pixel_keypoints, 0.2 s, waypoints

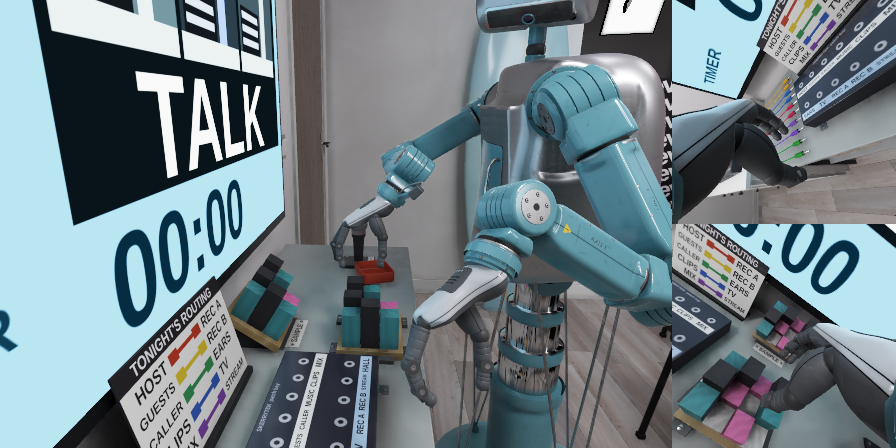R 52 77 897, 0 100 9, -99 -1 10, 63, tips 15 8 124, 21 86 126, 4 86 125. L 137 187 501, 11 99 -7, 96 -9 26, 58, tips 15 -10 124, 21 -83 125, 4 -84 125. Base. Camera 482, -1 -96 -27

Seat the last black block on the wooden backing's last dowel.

R537448559557530536515529537t500499500i500501500m500500500 L603584500t500500500i500500500 B500500500
